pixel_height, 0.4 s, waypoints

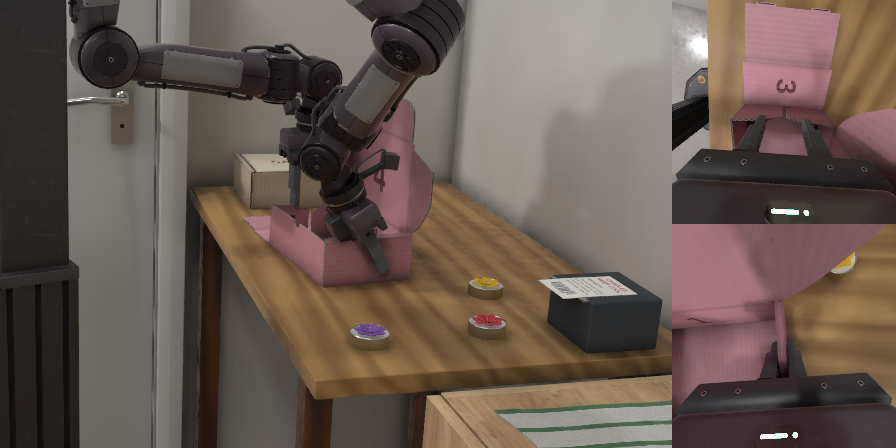R 98 550 1669, 45 87 21, 41 0 -91, 10. L -14 502 1864, 0 100 1, 91 0 41, 51. Base. Camera 581, 2 28 96, 100 -6 0

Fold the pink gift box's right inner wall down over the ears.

R376276008500500499515 L309201072499500501499 B500500500
